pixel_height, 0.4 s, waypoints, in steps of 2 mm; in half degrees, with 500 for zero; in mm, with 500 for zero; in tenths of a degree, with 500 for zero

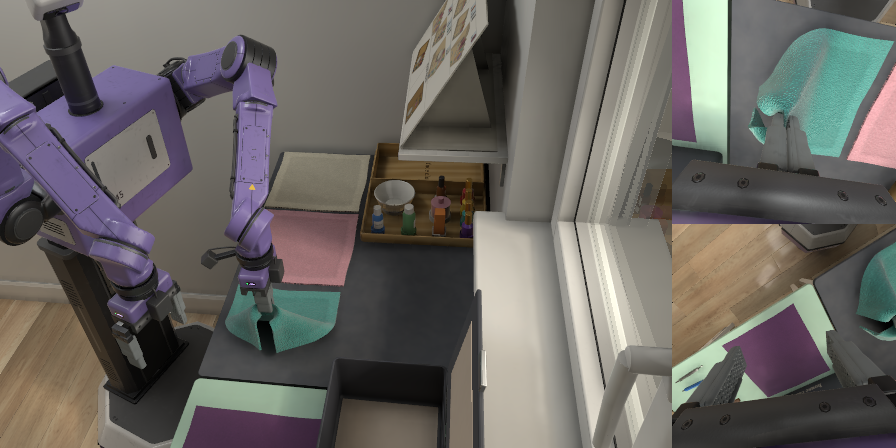R -356 830 689, 0 100 0, 49 0 87, 94. L -205 949 861, 0 100 0, 16 0 99, 5. Base. Camera 1829, -5 66 75, 100 7 0

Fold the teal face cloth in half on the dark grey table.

R158336499 L269299435489499502501 B500500500
